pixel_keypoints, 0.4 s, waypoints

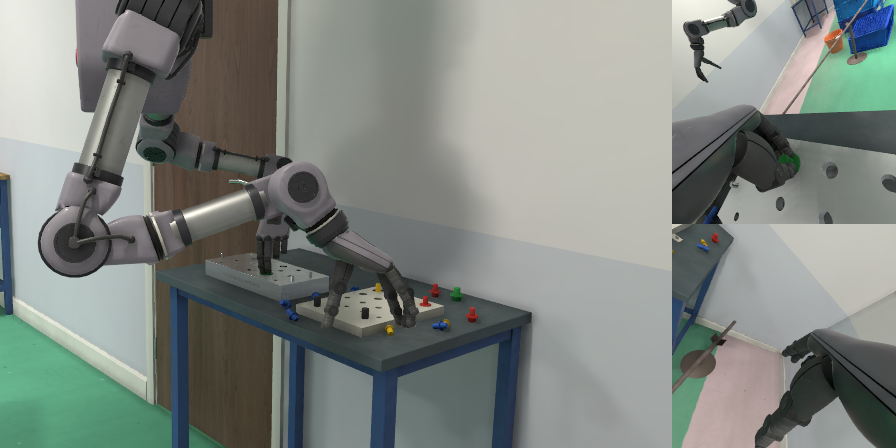R 44 142 1122, 2 100 0, 96 -1 29, 96, tips 15 -12 123, 26 105 124, 5 106 125, -16 106 122, -40 102 103. L -173 106 1861, -3 99 15, 4 -15 99, 7, tips 16 -35 124, 21 -57 125, 5 -57 125, -12 -43 56, -28 -40 51. Base. Camera 500, 3 -98 -18

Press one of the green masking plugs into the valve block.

R527520499491643499565637499 L430488499430559497428561501t503474488i499514494m500513493r500500500l500500500
